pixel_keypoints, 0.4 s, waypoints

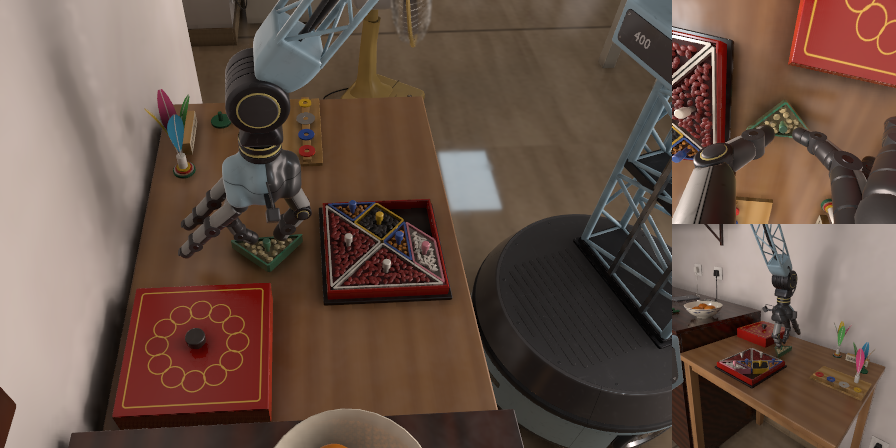R -114 12 986, -5 66 75, -98 12 -17, 23, tips 0 -25 176, 30 125 157, 0 21 178, -30 119 162. Base. Camera 818, 0 -65 -76

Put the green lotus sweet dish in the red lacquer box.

R427441512438517510422520512t500508500i500500500m500490500r500505495 B500500500
